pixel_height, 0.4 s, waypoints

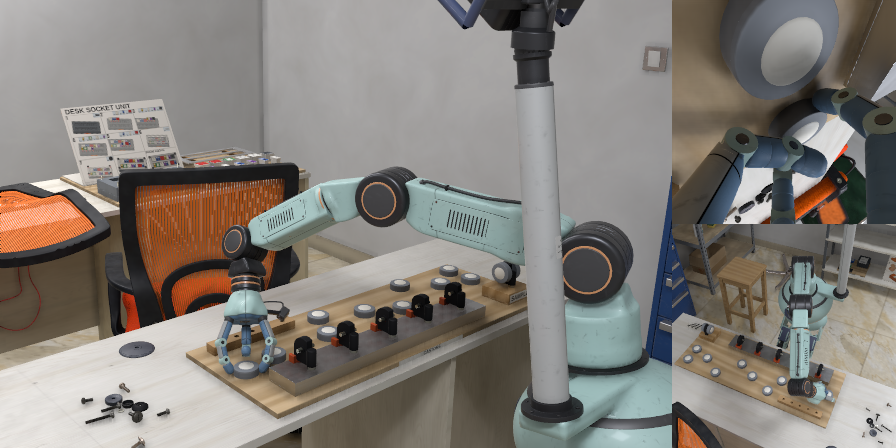R -165 730 1371, 6 80 -60, 9 -60 -79, 46, tips 0 24 114, 31 16 149, -30 16 148. Base. Camera 748, 0 30 95, 100 -2 0

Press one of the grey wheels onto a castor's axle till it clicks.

R245366016500500500483t500499501i484494497m516494498 B500500500
